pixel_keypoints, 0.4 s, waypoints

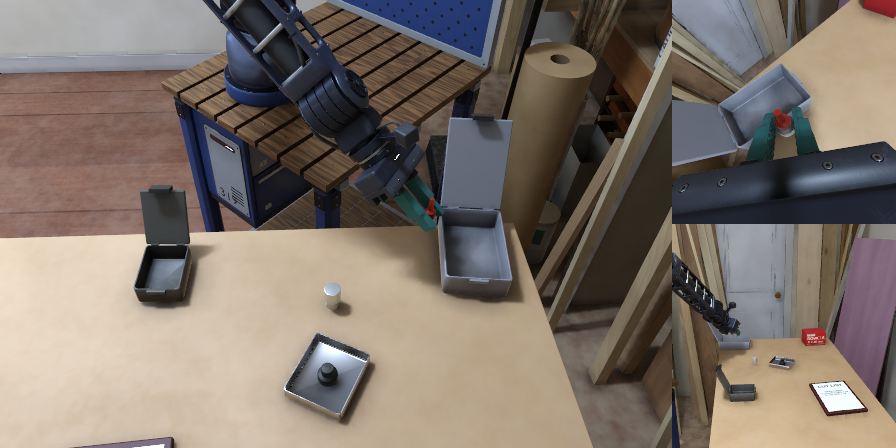R 142 -12 863, 65 72 22, -49 63 -61, 22. Camera 718, 0 -69 -72

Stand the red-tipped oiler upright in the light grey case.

R591422500643485513641508517
